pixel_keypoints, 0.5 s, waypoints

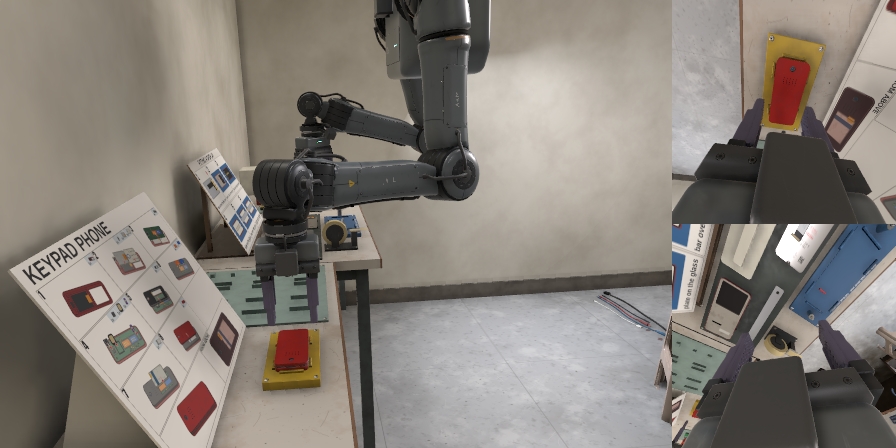R -59 -126 1527, 5 97 24, 68 -21 70, 94. L -68 142 843, 6 97 23, -100 6 -2, 55. Base. Camera 1213, -5 -97 -24

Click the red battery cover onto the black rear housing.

R476369500 L474456512444570511515563512
